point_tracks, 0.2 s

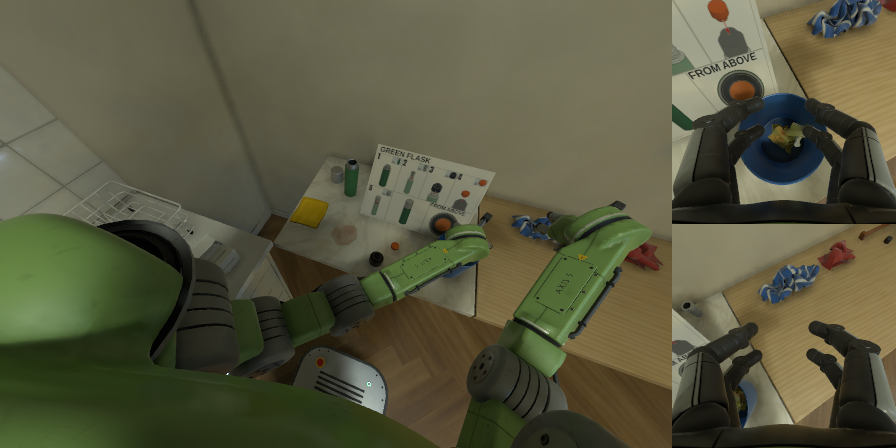R 603 31 593, 56 5 83, 61 65 -46, 56, tips 18 -36 147, 18 36 146, -18 35 146, -18 -35 146. L 426 48 724, 52 1 86, 68 60 -42, 45, tips 18 31 147, 18 -30 147, -18 -32 146, -18 32 147. Base. Camera 797, 0 -57 -82
0: (577.7, 234.0, 0.494)
1: (547.8, 225.2, 0.610)
2: (578.4, 244.5, 0.576)
3: (0.018, -0.036, 0.147)
4: (0.018, 0.036, 0.146)
5: (-0.018, 0.035, 0.146)
6: (-0.018, -0.035, 0.146)
10: (466.0, 239.9, 0.622)
11: (476.1, 244.4, 0.711)
12: (457.4, 231.8, 0.738)
13: (0.018, 0.031, 0.147)
14: (0.018, -0.030, 0.147)
15: (-0.018, -0.032, 0.146)
16: (-0.018, 0.032, 0.147)
base: (0.000, 0.000, 0.000)

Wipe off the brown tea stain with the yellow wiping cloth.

0: (577.7, 234.0, 0.494)
1: (547.8, 225.2, 0.610)
2: (578.5, 244.6, 0.576)
3: (0.018, -0.036, 0.146)
4: (0.018, 0.036, 0.147)
5: (-0.018, 0.036, 0.147)
6: (-0.018, -0.036, 0.147)
10: (466.6, 239.6, 0.620)
11: (476.6, 244.2, 0.709)
12: (457.8, 231.6, 0.736)
14: (0.018, -0.031, 0.147)
15: (-0.018, -0.031, 0.146)
16: (-0.018, 0.032, 0.146)
